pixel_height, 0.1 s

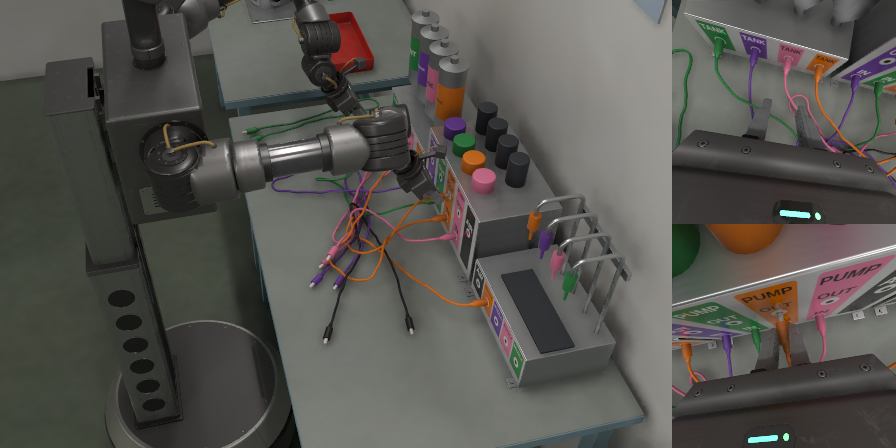R 235 1290 1396, 56 82 13, 23 0 -97, 15. L 67 1262 1672, 56 82 13, 23 0 -97, 34. Base. Camera 1420, 0 70 71, 100 1 0

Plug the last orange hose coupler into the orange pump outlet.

R439194130500500500485 L363116159 B500500500
